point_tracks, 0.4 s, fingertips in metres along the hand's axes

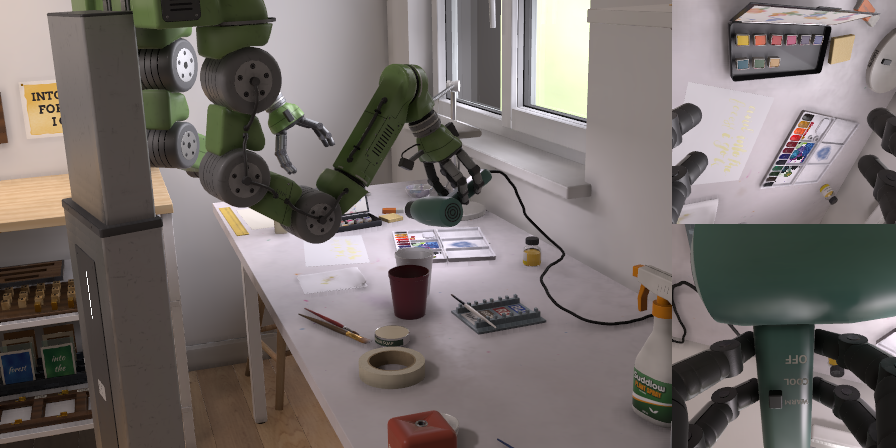R 255 -62 1725, 50 81 30, -45 -5 89, 29, tips 18 -22 146, 18 23 146, -18 23 146, -18 -22 146. L -69 -179 2251, 55 81 21, 76 -59 27, 109, tips 19 63 147, 18 -62 147, -18 -63 146, -18 63 147. Base. Camera 649, -5 -96 -27
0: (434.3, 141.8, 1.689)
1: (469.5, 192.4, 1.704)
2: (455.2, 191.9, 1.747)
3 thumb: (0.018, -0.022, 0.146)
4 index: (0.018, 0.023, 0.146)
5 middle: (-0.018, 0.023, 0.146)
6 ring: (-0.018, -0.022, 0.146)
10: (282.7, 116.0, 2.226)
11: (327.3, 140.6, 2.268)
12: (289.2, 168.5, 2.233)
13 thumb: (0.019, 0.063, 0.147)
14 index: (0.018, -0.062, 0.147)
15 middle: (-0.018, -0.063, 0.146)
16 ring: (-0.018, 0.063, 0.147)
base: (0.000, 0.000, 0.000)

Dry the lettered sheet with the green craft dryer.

0: (469.7, 144.6, 1.605)
1: (505.0, 198.9, 1.612)
2: (496.3, 198.8, 1.644)
3 thumb: (0.019, 0.011, 0.129)
4 index: (0.017, -0.024, 0.117)
5 middle: (-0.019, -0.024, 0.116)
6 ring: (-0.019, 0.023, 0.118)
10: (282.7, 116.0, 2.226)
11: (327.4, 140.6, 2.269)
12: (289.2, 168.5, 2.233)
13 thumb: (0.019, 0.063, 0.146)
14 index: (0.018, -0.063, 0.147)
